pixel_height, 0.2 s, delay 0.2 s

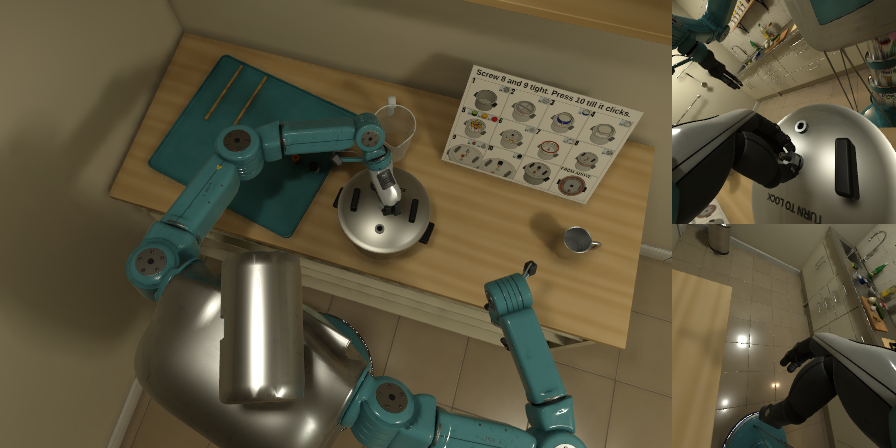R 303 1158 133, -16 95 26, 53 30 -80, 66, tips 15 7 124, 21 88 125, 4 88 125. L 63 1206 434, 2 100 1, -49 1 87, 13, tips 14 -33 124, 25 -61 126, 7 -60 125. Base. Camera 1395, -5 95 30, 100 5 0

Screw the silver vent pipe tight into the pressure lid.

R498322237500500500499t499499500i500500500m500500500 L384203189500500500487t505486496i498511496m500507497 B500500500
